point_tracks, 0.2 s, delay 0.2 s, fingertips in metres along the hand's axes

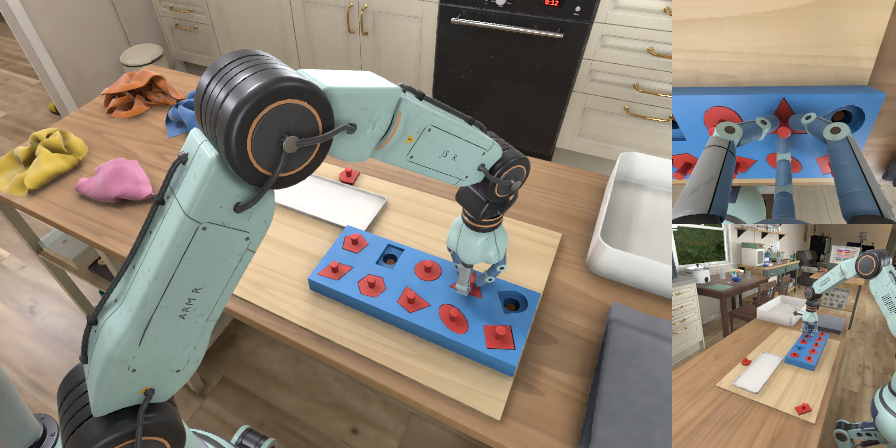R 232 97 811, 8 70 71, 49 59 -64, 14, tips 0 -15 146, 13 8 147, -13 7 147. Base. Camera 1526, -8 -70 -71
0: (477.8, 231.6, 0.725)
1: (462.1, 272.5, 0.822)
2: (475.3, 285.6, 0.800)
3 thumb: (0.000, -0.015, 0.146)
4 index: (0.013, 0.008, 0.147)
5 middle: (-0.013, 0.007, 0.147)
base: (0.000, 0.000, 0.000)

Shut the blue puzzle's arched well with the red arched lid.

0: (478.2, 229.8, 0.723)
1: (458.2, 266.8, 0.826)
2: (480.1, 288.7, 0.790)
3 thumb: (0.000, -0.026, 0.146)
4 index: (0.023, 0.013, 0.147)
5 middle: (-0.023, 0.013, 0.147)
